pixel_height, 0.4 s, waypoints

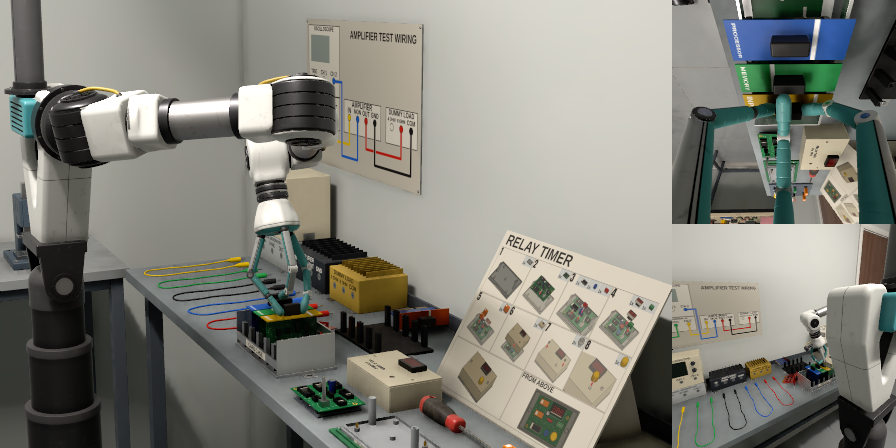R -85 569 1955, 16 93 -32, 98 -19 -6, 38, tips 0 -18 198, 20 18 199, 27 -16 165. Base. Camera 676, 0 21 98, 100 0 0

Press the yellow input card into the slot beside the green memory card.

R293304114500501499498t500498501i499494501m500500500 B500500500
